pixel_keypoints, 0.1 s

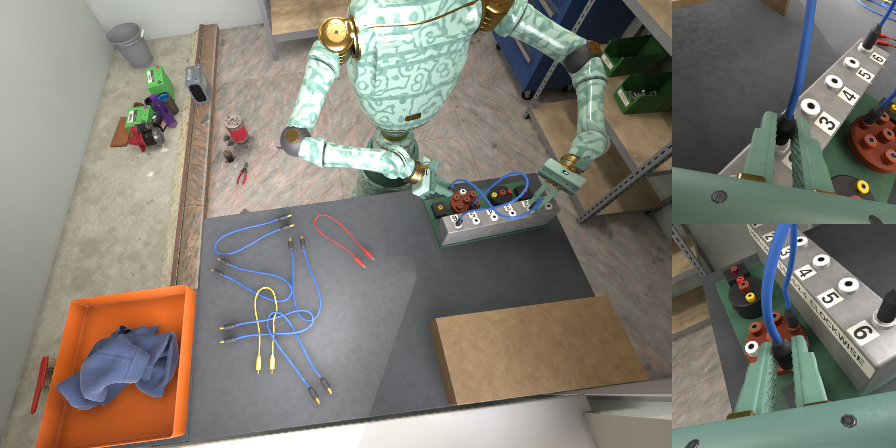R 342 -105 1020, 87 33 37, -15 89 -43, 14. L 587 -61 981, -61 77 21, -67 -63 38, 14. Base. Camera 1028, -7 -45 -89

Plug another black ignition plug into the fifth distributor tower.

R580425500610443497610452503 L726422508692467509699474514
